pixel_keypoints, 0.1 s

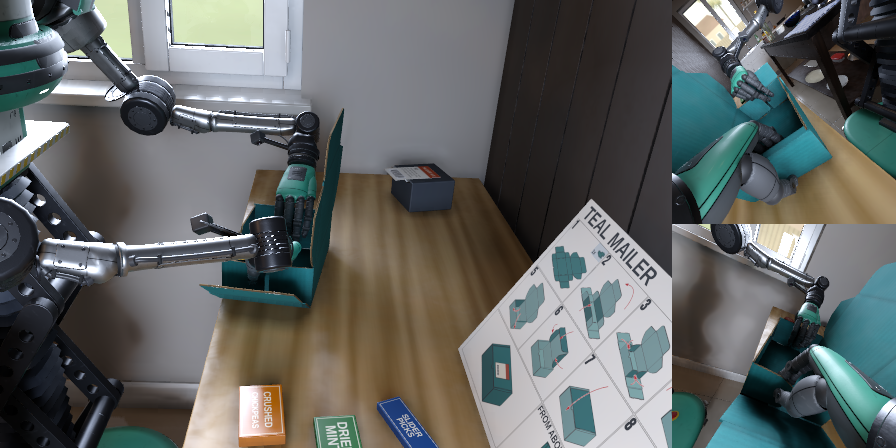R -136 87 1033, -28 68 68, 19 -65 73, 0, tips 17 40 123, 25 53 126, 6 53 126, -10 43 56, -22 42 50. L -102 16 1236, -10 95 30, 10 -29 95, 39, tips 15 -24 123, 21 -79 125, 4 -76 125, -13 -76 122, -28 -77 109. Base. Camera 1419, 5 -90 -43

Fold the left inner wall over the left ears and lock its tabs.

R434516505416594502421578505t499508497i497491497m499495498r500500500l500500501 L456426500452506498447518505t500494499i500504500m500505500r500501500l500502500 B500500500
